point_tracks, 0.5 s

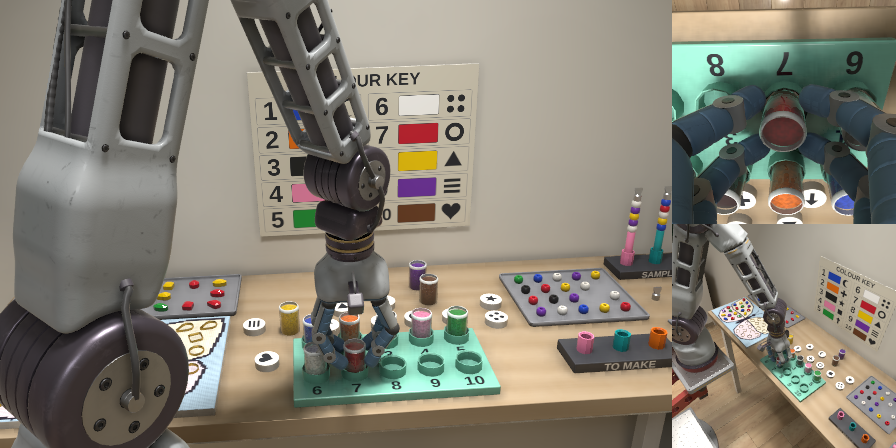R 24 167 843, 5 90 44, -100 7 -4, 21, tips 19 -19 146, 18 18 146, -18 17 146, -18 -18 146. Camera 537, -3 -92 -39
0: (350.1, 270.3, 0.791)
1: (368.5, 347.2, 0.844)
2: (338.1, 349.7, 0.842)
3: (0.019, -0.019, 0.146)
4: (0.018, 0.018, 0.146)
5: (-0.018, 0.017, 0.146)
6: (-0.018, -0.018, 0.146)

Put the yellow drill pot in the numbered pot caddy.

0: (344.4, 229.0, 0.778)
1: (364.9, 310.1, 0.830)
2: (330.2, 312.7, 0.828)
3: (0.019, -0.021, 0.146)
4: (0.018, 0.021, 0.146)
5: (-0.018, 0.021, 0.146)
6: (-0.018, -0.021, 0.146)
